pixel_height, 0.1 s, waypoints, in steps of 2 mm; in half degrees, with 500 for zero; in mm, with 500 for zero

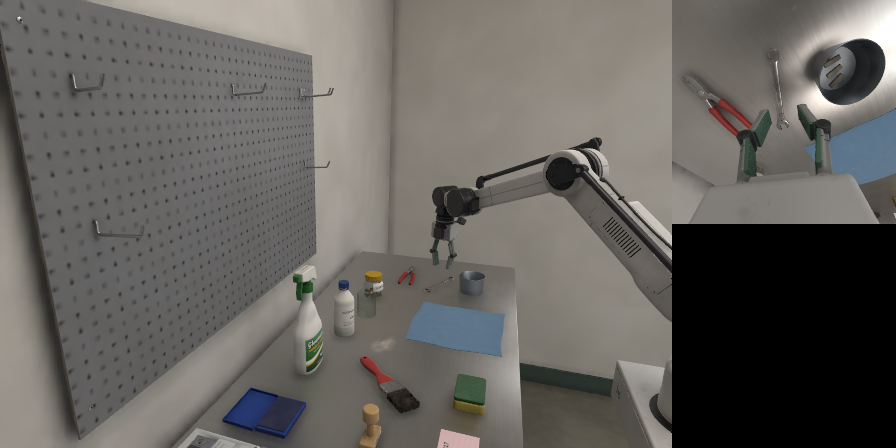R 381 562 1497, 0 100 0, 71 0 -71, 42. Camera 1500, 0 26 96, 100 1 0

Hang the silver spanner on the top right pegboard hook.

R441267459500500500500
